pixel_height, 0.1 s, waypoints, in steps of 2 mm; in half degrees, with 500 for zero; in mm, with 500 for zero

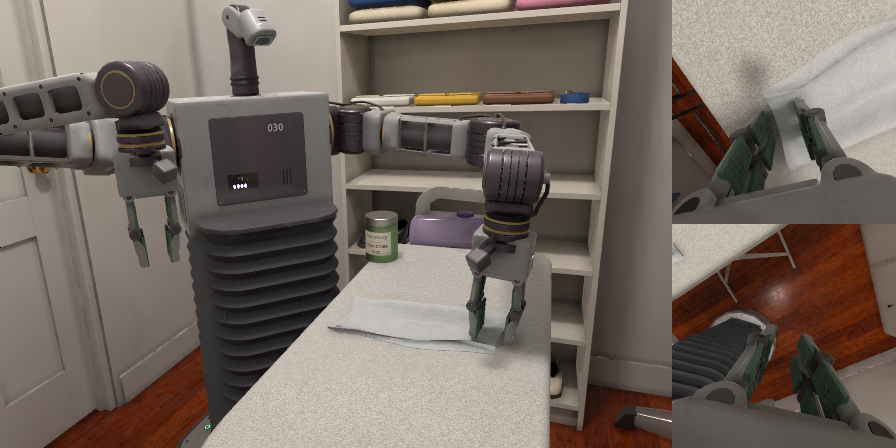R -277 239 730, 0 100 1, -92 0 -40, 30. L 225 377 716, -6 100 4, -88 -7 47, 37. Camera 1283, -1 28 96, 100 4 0

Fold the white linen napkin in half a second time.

R157248522 L493327449500501500500
